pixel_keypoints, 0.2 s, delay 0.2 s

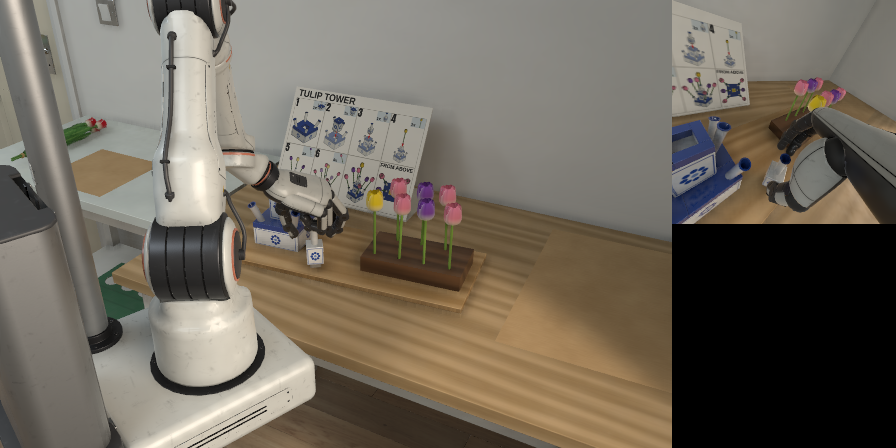R -55 10 1511, 7 71 70, 99 -12 3, 60, tips 21 26 176, 34 107 178, 9 107 177, -14 57 94, -30 56 84. Base. Camera 850, -2 -87 -49

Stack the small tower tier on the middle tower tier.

R471470512456530512494522512t500500500i499500500m500500500r500500501l500500501
